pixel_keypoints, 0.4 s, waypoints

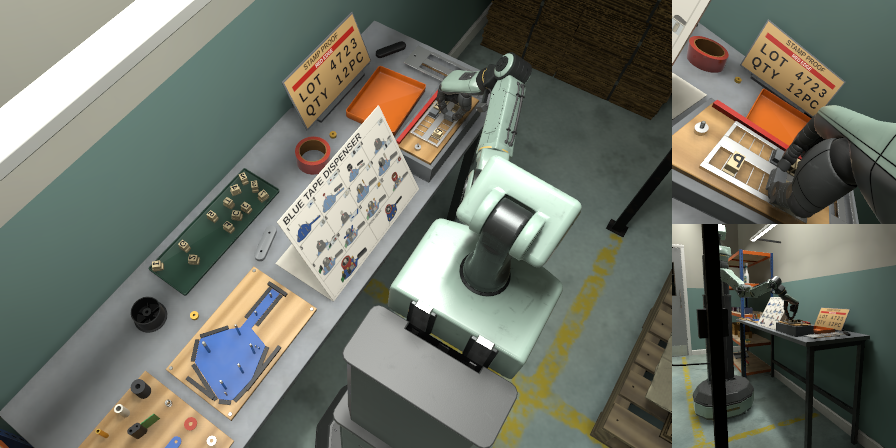R 325 -317 1696, 0 49 87, -77 -55 31, 7, tips 20 39 148, 21 74 150, 9 54 76, -13 52 67. Base. Camera 2296, -2 -50 -87

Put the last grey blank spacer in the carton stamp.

R619292505615337506610334504t502512497i502489496m500499501r500500500 B500500500
